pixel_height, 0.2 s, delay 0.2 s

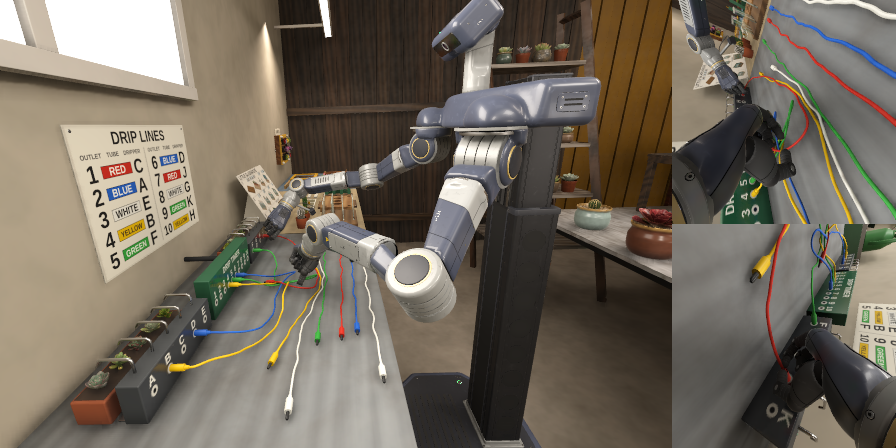R -291 424 1211, -66 73 14, -1 17 -98, 0, tips 19 35 106, 20 53 108, 7 45 62, -10 42 56, -22 42 51. L -121 421 816, -47 88 0, -2 0 -100, 8, tips 17 -30 106, 18 -63 107, 6 -43 74, -10 -40 66, -22 -39 60. Base. Camera 458, -1 30 95, 100 4 0

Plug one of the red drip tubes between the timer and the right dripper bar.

R267236034500500500501t500511495i501487492m500499501r500500500l500500500 L298282028501500503501t501500501i500498500m500500501r500499500l501500500 B500500500
